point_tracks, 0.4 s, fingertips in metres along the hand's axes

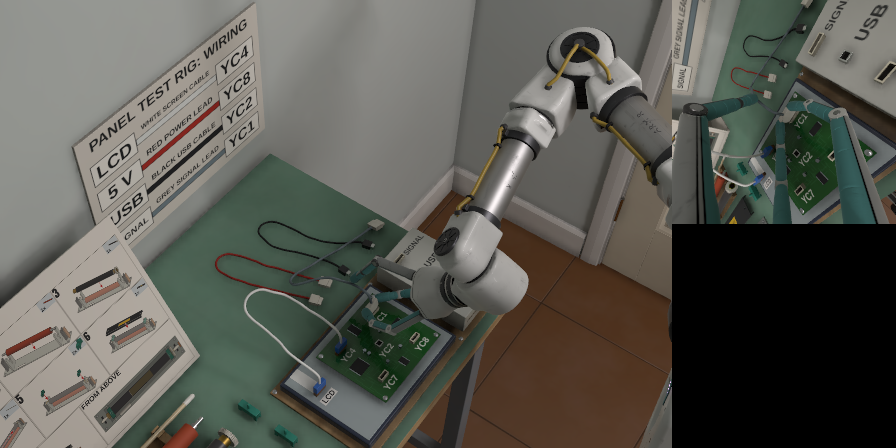R 63 131 1659, -56 17 81, 58 78 24, 44, tips 0 -51 199, 16 2 201, -18 3 202. Base. Camera 1437, 0 -63 -78
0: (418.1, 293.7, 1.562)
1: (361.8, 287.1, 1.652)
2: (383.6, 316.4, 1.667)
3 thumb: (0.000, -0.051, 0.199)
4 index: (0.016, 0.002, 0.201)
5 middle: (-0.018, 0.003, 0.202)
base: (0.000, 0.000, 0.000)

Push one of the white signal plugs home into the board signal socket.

0: (419.2, 295.1, 1.563)
1: (365.6, 292.0, 1.655)
2: (382.5, 314.5, 1.666)
3 thumb: (0.000, -0.052, 0.200)
4 index: (-0.004, 0.002, 0.195)
5 middle: (0.002, 0.002, 0.196)
